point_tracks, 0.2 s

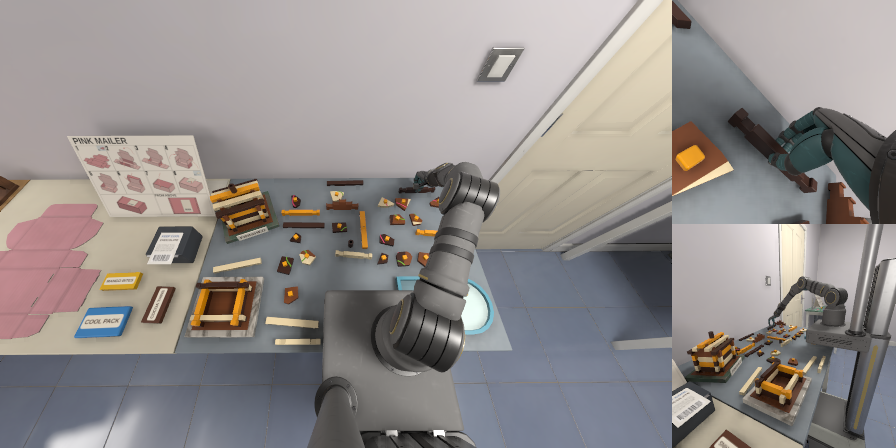R 338 -149 938, 0 53 85, -3 -85 53, 10, tips 13 28 104, 17 51 106, 3 51 105. Base. Head 0 58. Camera 745, 0 -53 -85
0: (425.6, 166.2, 0.836)
1: (416.6, 190.2, 0.930)
2: (415.0, 184.8, 0.946)
3: (0.013, 0.028, 0.104)
4: (0.017, 0.051, 0.106)
5: (0.003, 0.051, 0.105)
base: (0.000, 0.000, 0.000)
head: (0.000, 1.014)

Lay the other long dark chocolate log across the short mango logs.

0: (428.6, 159.8, 0.809)
1: (418.8, 184.3, 0.905)
2: (417.6, 180.5, 0.916)
3: (0.014, 0.038, 0.101)
4: (0.018, 0.043, 0.103)
5: (0.003, 0.049, 0.104)
